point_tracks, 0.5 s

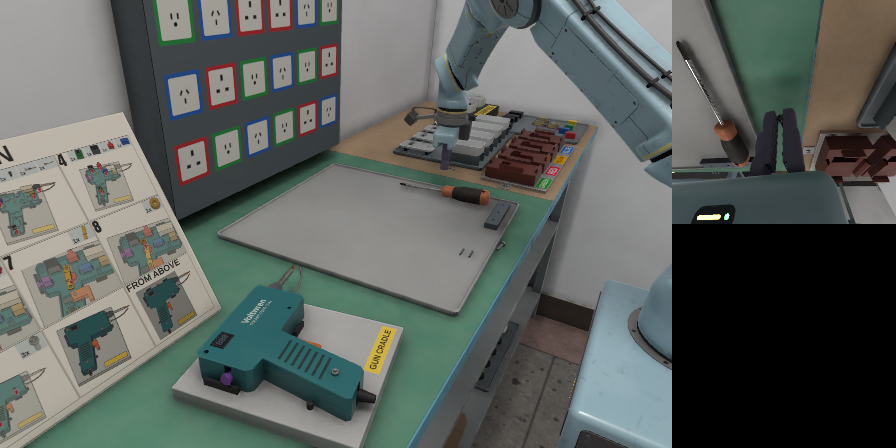R 243 -137 1067, -1 89 46, 37 -43 83, 7. Base. Camera 414, 1 -89 -46
0: (451.5, 107.2, 1.011)
1: (443.7, 163.3, 1.056)
2: (445.9, 159.3, 1.078)
base: (0.000, 0.000, 0.000)

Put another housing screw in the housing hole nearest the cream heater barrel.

0: (438.3, 105.3, 0.894)
1: (430.2, 168.2, 0.939)
2: (432.7, 164.1, 0.960)
